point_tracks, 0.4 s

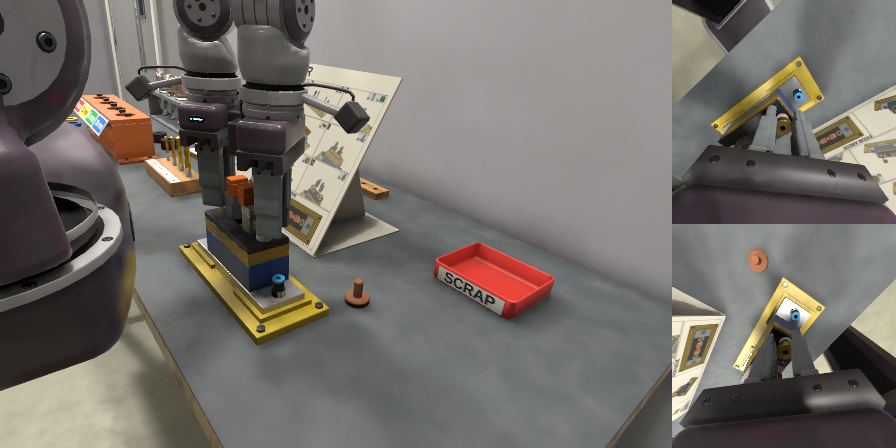R -74 -3 483, -7 91 41, -16 40 -90, 22. L -160 -43 559, -6 90 42, 15 -41 90, 24. Base. Camera 317, 6 -91 -42
0: (272.7, 116.9, 0.433)
1: (277.4, 213.4, 0.502)
2: (266.8, 227.5, 0.464)
10: (212.5, 100.8, 0.508)
11: (224.4, 186.1, 0.578)
12: (211.3, 197.1, 0.539)
base: (0.000, 0.000, 0.000)

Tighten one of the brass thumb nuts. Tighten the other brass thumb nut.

0: (266.9, 118.8, 0.426)
1: (275.1, 221.1, 0.483)
2: (260.0, 224.8, 0.471)
10: (216.5, 99.9, 0.514)
11: (228.7, 188.4, 0.571)
12: (215.1, 190.9, 0.559)
